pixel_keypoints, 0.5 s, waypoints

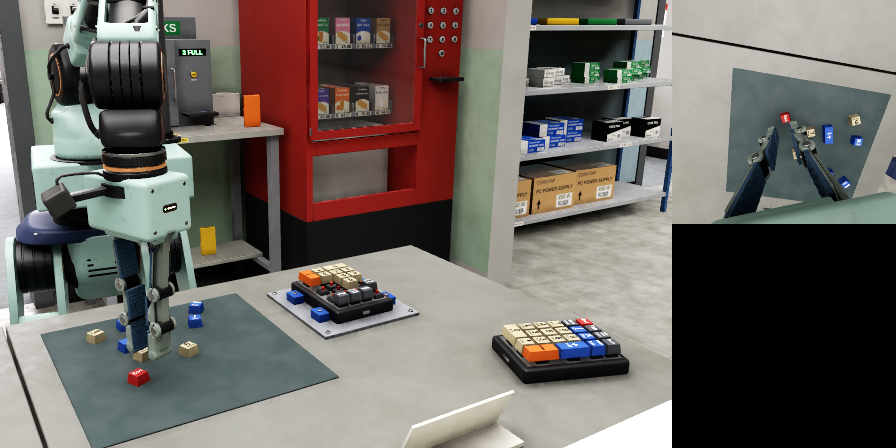R -206 122 756, -1 96 28, -83 -16 54, 22. Camera 385, 0 -96 -28

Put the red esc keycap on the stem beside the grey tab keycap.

R293527494315690493288676493
